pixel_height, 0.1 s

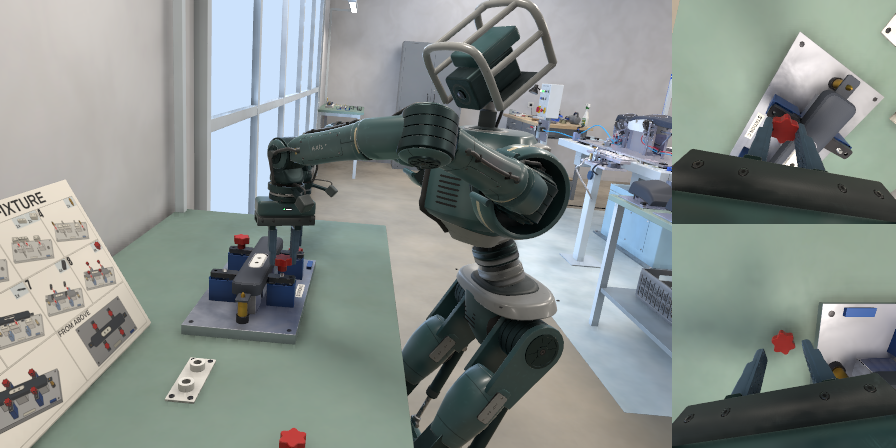R -74 425 1325, 0 100 0, 17 0 -98, 49. L -80 363 996, 0 100 0, -96 0 -27, 29. Base. Camera 482, 2 28 96, 100 -7 0

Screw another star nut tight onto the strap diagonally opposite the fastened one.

R295237058 L282258117500492500471 B500500500
